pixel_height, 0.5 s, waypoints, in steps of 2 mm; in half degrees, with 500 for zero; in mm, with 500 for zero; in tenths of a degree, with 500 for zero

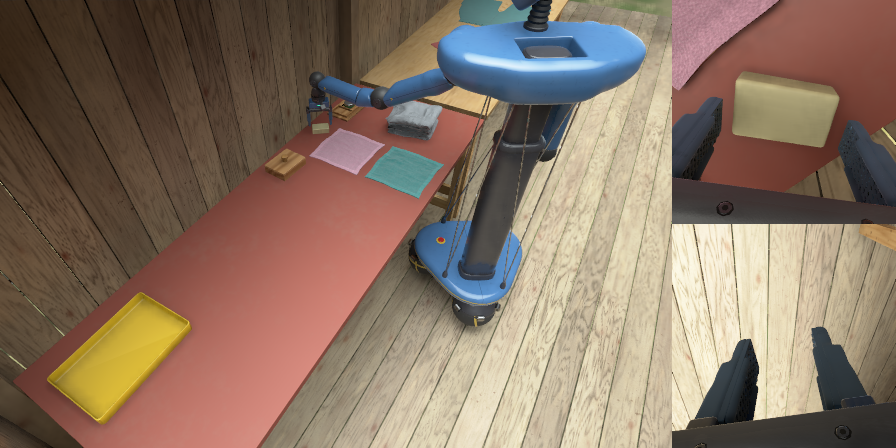R 987 1321 1830, 6 99 15, -95 1 32, 44. L -119 1203 1828, 0 100 -1, -100 0 -8, 93. Base. Camera 2055, -2 73 69, 100 3 0

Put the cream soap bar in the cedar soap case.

R538135367 L320126413501500500500 B500500500
